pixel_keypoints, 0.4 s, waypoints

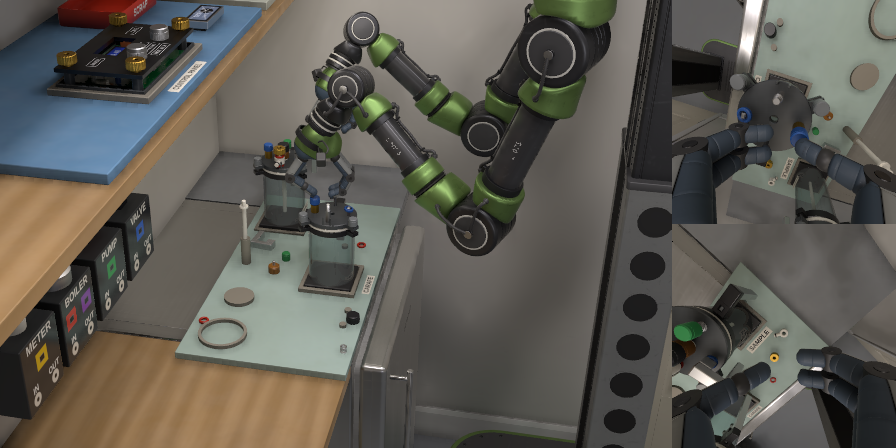R -4 -201 2224, 0 87 49, 81 -28 51, 24, tips 0 -21 129, 12 20 130, -12 20 131. L -25 -55 1964, 8 87 49, -100 7 4, 21, tips 0 19 129, 12 -18 131, -12 -19 131. Base. Camera 1117, 0 -87 -49

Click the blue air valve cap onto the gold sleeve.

R497288500t500500500i500500500m500500500 L481390506475474506498471506t500502502i500500500m500500500 B500500500
